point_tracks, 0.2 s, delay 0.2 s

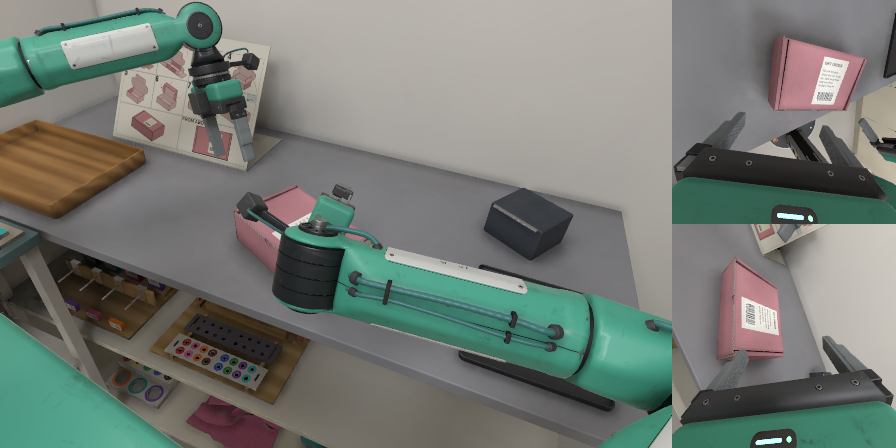R -15 3 644, 5 -20 98, 41 -89 -20, 110. L -188 -132 794, 18 91 37, 62 19 -76, 110. Base. Camera 1423, 4 -79 -61
0: (317.7, 245.0, 0.526)
1: (307.1, 263.4, 0.657)
2: (342.8, 184.9, 0.631)
10: (212.7, 82.6, 0.749)
11: (248.5, 152.9, 0.745)
12: (217.0, 148.4, 0.844)
base: (0.000, 0.000, 0.000)

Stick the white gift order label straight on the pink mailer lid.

0: (344.2, 236.1, 0.506)
1: (321.0, 260.1, 0.633)
2: (361.7, 179.4, 0.615)
10: (199.6, 66.6, 0.759)
11: (234.7, 136.1, 0.755)
12: (205.1, 133.4, 0.853)
